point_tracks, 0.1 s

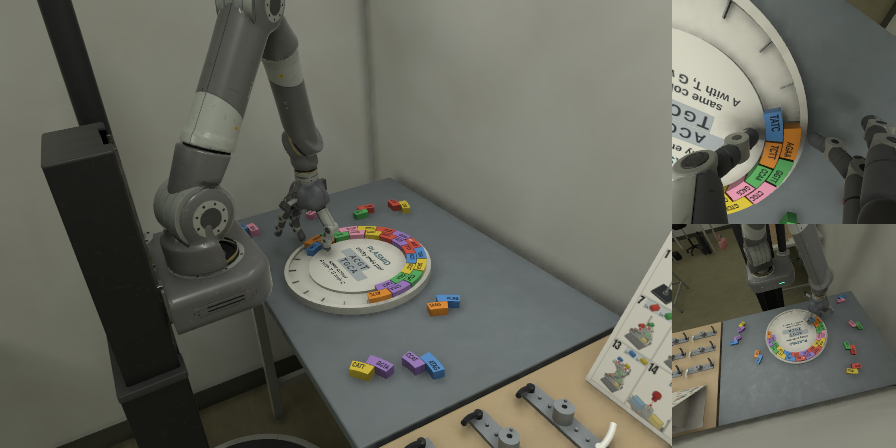R -62 38 1380, 7 87 48, -76 -27 59, 66, tips 0 -46 176, 30 106 171, 0 43 178, -30 106 170. Base. Camera 720, -9 -88 -47
0: (307.9, 197.3, 1.321)
1: (324.1, 241.6, 1.354)
2: (300.7, 232.6, 1.405)
3: (0.000, -0.046, 0.176)
4: (0.030, 0.106, 0.171)
5: (0.000, 0.043, 0.178)
6: (-0.030, 0.106, 0.170)
base: (0.000, 0.000, 0.000)

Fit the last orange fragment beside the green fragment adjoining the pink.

0: (308.3, 193.1, 1.311)
1: (325.5, 238.4, 1.340)
2: (300.2, 228.3, 1.397)
3: (0.000, -0.050, 0.176)
4: (0.030, 0.121, 0.160)
5: (0.000, 0.046, 0.178)
6: (-0.030, 0.122, 0.160)
